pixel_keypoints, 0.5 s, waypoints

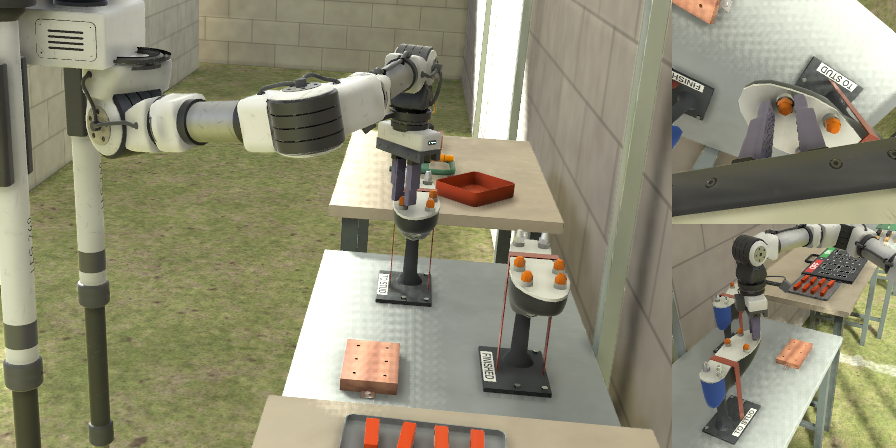R 117 -48 1635, -5 94 33, -62 -29 73, 22. Base. Camera 1390, 5 -94 -32

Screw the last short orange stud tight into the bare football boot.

R572355499578455513556458487 B500501500
